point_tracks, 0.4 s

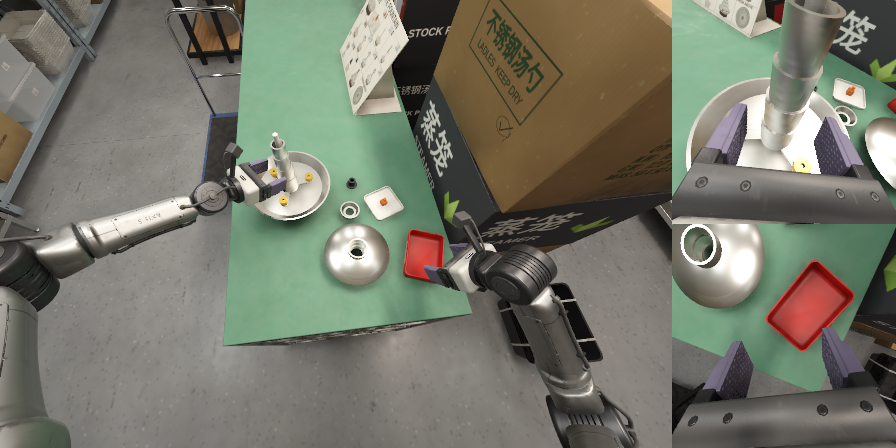R 246 87 573, -28 4 96, 80 -54 26, 74. L -170 -132 680, 70 -43 57, 68 67 -32, 72. Base. Camera 715, 0 -43 -90
0: (489.9, 268.8, 0.458)
1: (429.1, 273.9, 0.561)
2: (458.0, 249.8, 0.585)
10: (229.6, 190.0, 0.611)
11: (281.9, 184.4, 0.665)
12: (261.4, 163.7, 0.694)
base: (0.000, 0.000, 0.000)

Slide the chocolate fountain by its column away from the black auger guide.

0: (490.0, 268.7, 0.458)
1: (429.2, 273.9, 0.561)
2: (458.0, 249.8, 0.585)
10: (243.7, 183.8, 0.630)
11: (293.4, 178.9, 0.684)
12: (273.0, 158.8, 0.713)
